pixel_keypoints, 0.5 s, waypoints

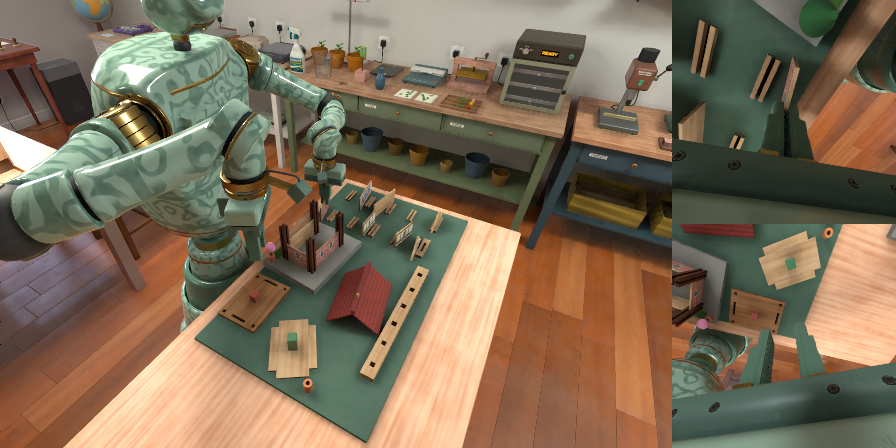R -134 40 628, -2 77 64, -2 64 -77, 24. L -31 -74 1108, 0 76 65, -96 -18 21, 3. Base. Camera 710, 1 -77 -64

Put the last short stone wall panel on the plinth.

L488364421486423425490423428 B500500500
